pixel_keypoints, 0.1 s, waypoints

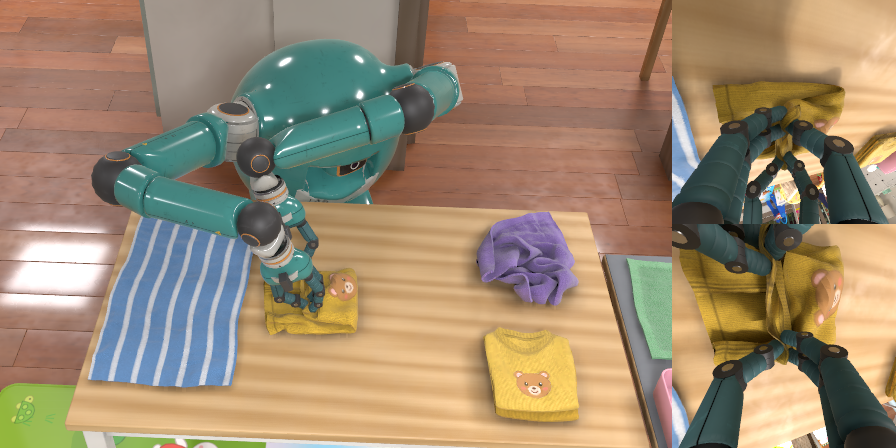R -52 141 1549, 31 60 74, 95 -26 -18, 0, tips 0 -8 146, 12 4 147, -12 6 148. L -68 77 1615, 31 83 47, 95 -28 -12, 0, tips 0 7 145, 12 -4 148, -12 -4 147. Base. Camera 1993, 2 -73 -68

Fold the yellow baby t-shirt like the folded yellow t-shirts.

R443563503462620503472616503t500517492i500486493m500486494 L438485503466561503453566503t500466477i500529482m500529483 B500500500
